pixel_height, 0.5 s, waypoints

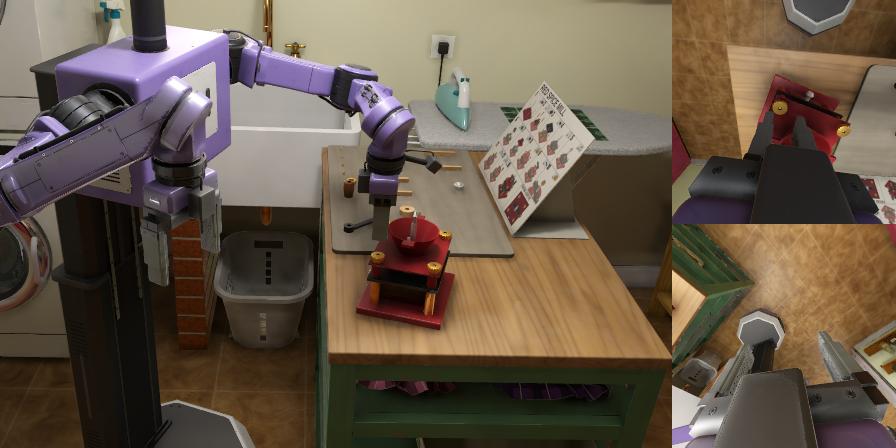R -183 543 881, 0 100 0, -53 0 -85, 94. L 113 673 1223, 0 100 0, 8 0 100, 30. Base. Camera 851, 2 48 88, 100 -4 0

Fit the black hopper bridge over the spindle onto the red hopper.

R185257309500500500500 L386184177500449501500 B500500500
